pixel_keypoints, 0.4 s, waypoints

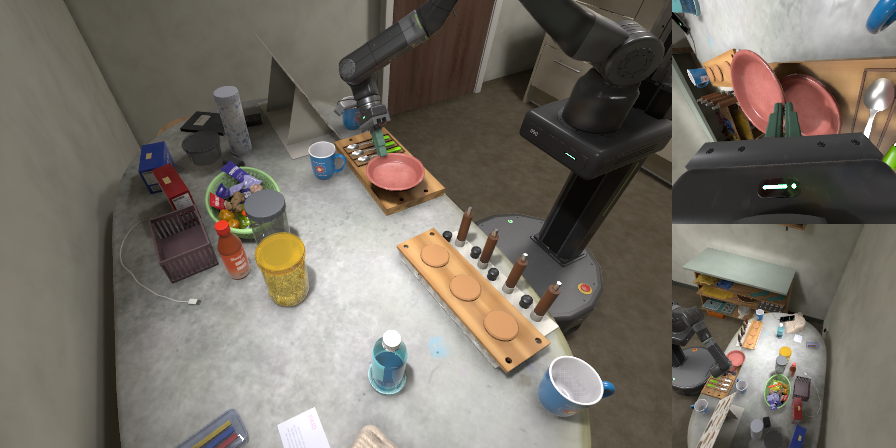R 130 -202 1050, 28 95 10, -25 -3 97, 3. Base. Camera 748, -5 -68 -73

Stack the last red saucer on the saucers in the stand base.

R535316553548374557546376548 B500500500
